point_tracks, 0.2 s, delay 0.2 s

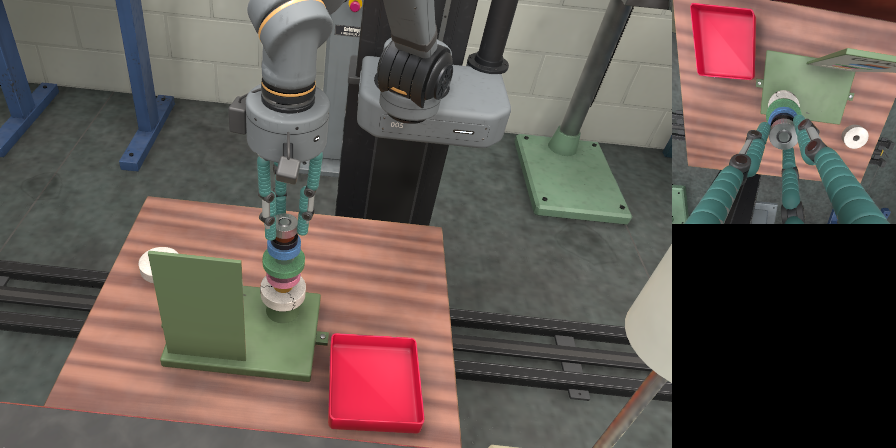R -73 -3 827, -8 73 67, -68 45 -57, 37. Base. Camera 1499, 8 -74 -67
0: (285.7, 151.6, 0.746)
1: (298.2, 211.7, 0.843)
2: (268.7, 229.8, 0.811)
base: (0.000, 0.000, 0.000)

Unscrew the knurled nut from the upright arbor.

0: (285.2, 152.2, 0.746)
1: (282.9, 210.4, 0.844)
2: (284.5, 232.1, 0.811)
